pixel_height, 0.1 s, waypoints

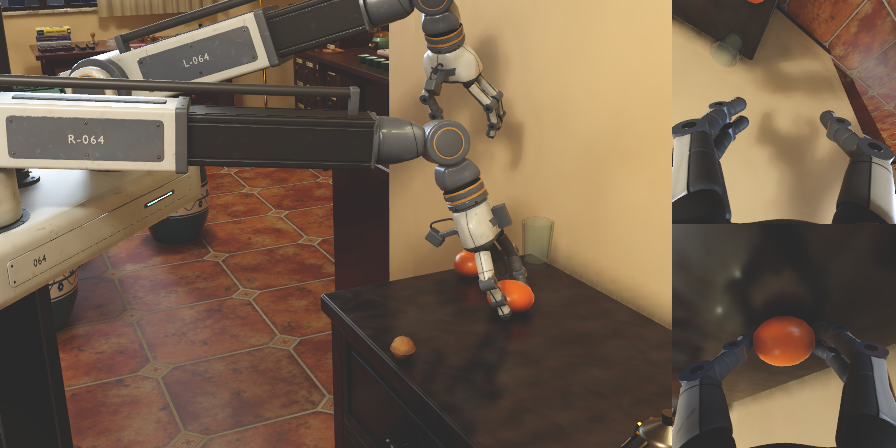R 240 497 1086, 39 91 -13, 37 -3 93, 64, tips 0 -43 146, 12 38 147, -12 38 147. L 207 294 1323, 27 91 32, -81 3 59, 81, tips 0 50 146, 12 -49 147, -12 -48 147. Camera 522, -1 33 94, 100 2 0

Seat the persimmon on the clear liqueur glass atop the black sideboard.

R508294024500500500493t500504500i500493500m500500500 L465122228501500500501t500500500i500500500m500500500
